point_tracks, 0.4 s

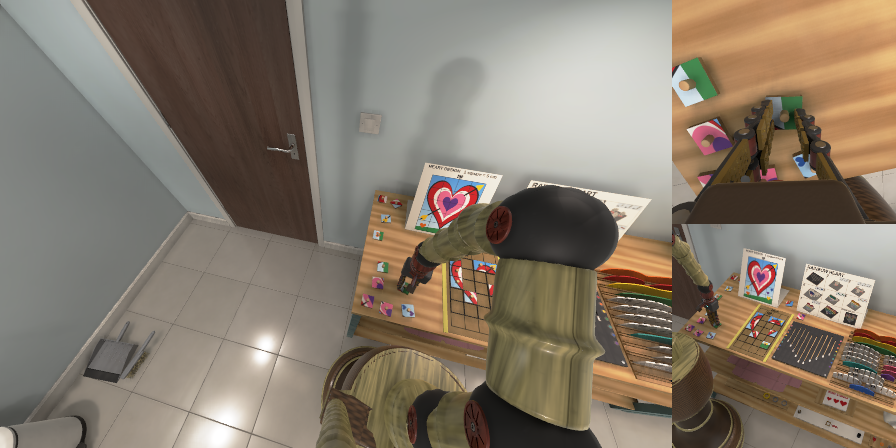R 281 246 900, 0 57 82, 89 37 -26, 27. Base. Camera 905, 0 -56 -83
0: (413.5, 272.8, 0.801)
1: (399.3, 281.7, 0.906)
2: (410.6, 286.9, 0.894)
base: (0.000, 0.000, 0.000)

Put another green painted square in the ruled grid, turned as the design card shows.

0: (413.7, 272.8, 0.800)
1: (402.6, 283.1, 0.902)
2: (407.5, 285.3, 0.897)
